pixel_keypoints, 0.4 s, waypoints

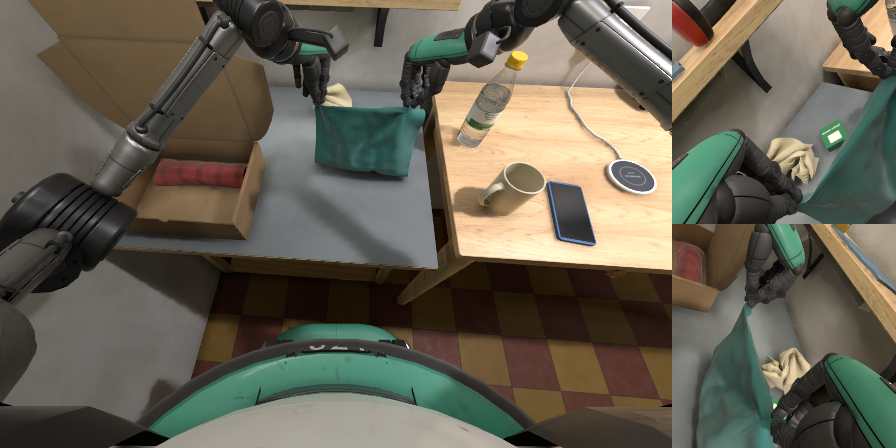R 147 -236 490, -5 41 91, -76 -61 23, 0, tips 15 43 121, 18 55 126, 5 41 122, -13 47 121, -28 49 109. L -35 -249 498, 3 39 92, -43 83 -34, 0, tips 13 -43 125, 23 -47 125, 5 -51 126, -13 -47 122, -28 -49 110. Base. Head 0 55. Camera 543, 0 -46 -89

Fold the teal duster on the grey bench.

R600243509580343505569333508t503517492i501483493m500499499r500500500l500500500 L475236508t505471485i496514493m500509495r500499500l500500500
